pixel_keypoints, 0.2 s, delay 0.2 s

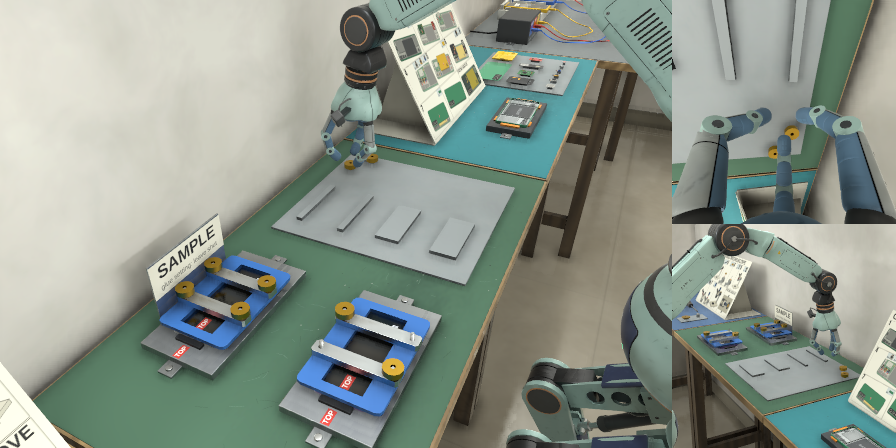R 27 -138 1077, -11 79 60, -58 -54 61, 33, tips 0 -25 146, 21 12 146, -21 13 146. Base. Camera 554, -2 -83 -56

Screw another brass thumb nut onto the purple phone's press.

R513305558522392554504384546t500500500i500500500m500499500 B500500500
